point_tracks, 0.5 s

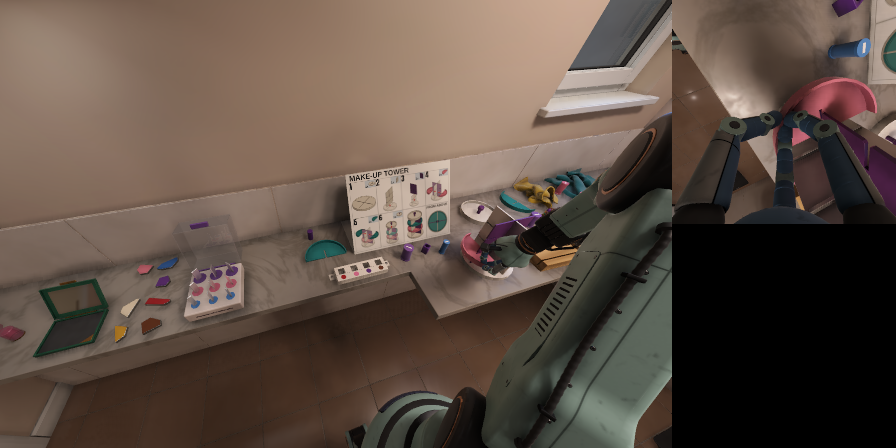R 486 130 721, -10 50 86, 54 -70 47, 0, tips 0 -11 146, 6 3 146, -4 4 145. Base. Head -14 44. Camera 685, 0 -72 -70
0: (515.7, 248.5, 0.618)
1: (485.3, 265.8, 0.717)
2: (486.7, 261.0, 0.726)
3: (0.000, -0.011, 0.146)
4: (0.006, 0.003, 0.146)
5: (-0.004, 0.004, 0.145)
base: (0.000, 0.000, 0.000)
head: (-0.241, 0.769)

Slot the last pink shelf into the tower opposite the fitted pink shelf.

0: (519.1, 246.8, 0.622)
1: (487.3, 267.8, 0.714)
2: (490.7, 256.0, 0.737)
3: (0.000, 0.013, 0.130)
4: (-0.025, -0.015, 0.118)
5: (0.023, -0.013, 0.120)
